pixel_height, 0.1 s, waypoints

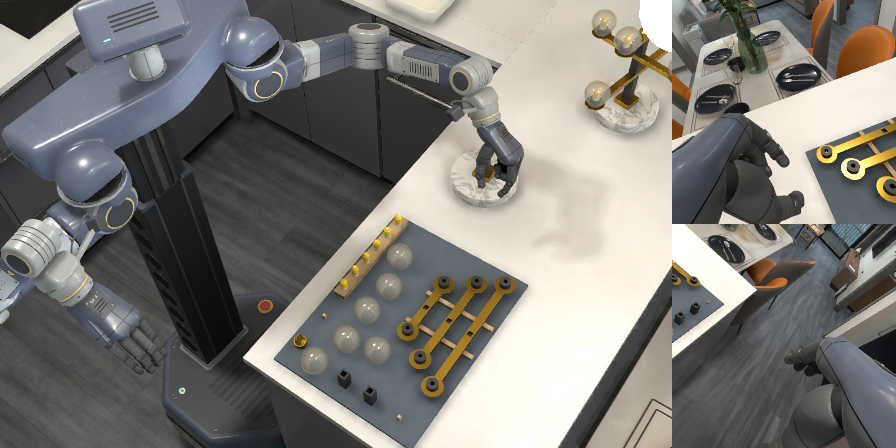R -431 1222 683, 0 100 0, 85 -1 -52, 96, tips 15 -12 123, 21 106 124, 4 106 125, -13 107 122, -28 104 102. L 220 1405 1114, -21 93 -31, -81 1 58, 16, tips 15 -25 124, 15 -69 125, 7 -43 74, -10 -40 66, -22 -39 60. Base. Camera 1614, -6 80 59, 100 8 0

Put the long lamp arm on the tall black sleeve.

R132338392500500501500 L491223174500499499501t500500500i500500501m500499500r500500501l500500501 B500500500
